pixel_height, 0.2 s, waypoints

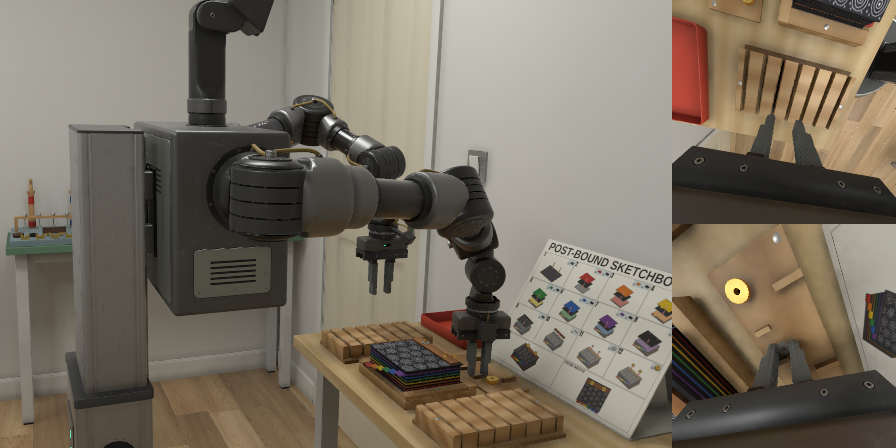R 313 534 1367, 0 100 0, 99 0 15, 16. L 116 416 1549, 0 100 0, -92 0 -40, 26. Base. Camera 544, 1 17 99, 100 -3 0

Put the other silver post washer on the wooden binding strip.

R477368012500500500497 L379287128500500500500 B501500500
